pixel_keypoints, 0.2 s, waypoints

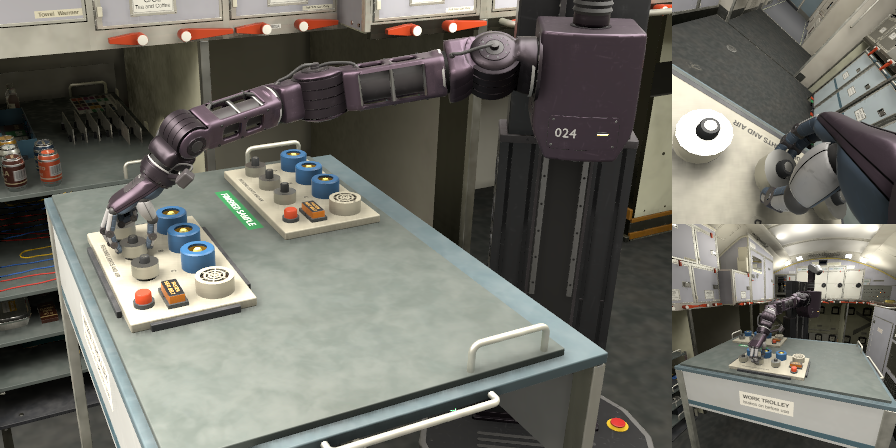R -332 33 1363, 0 92 40, -97 9 -21, 35, tips 12 14 104, 20 62 105, 5 62 105, -9 35 47, -18 35 43. Base. Camera 1438, 0 -91 -41

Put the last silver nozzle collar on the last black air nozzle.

R290427500310529497285530504t501519496i499490498m500489497r500500500l500500500 B500500500
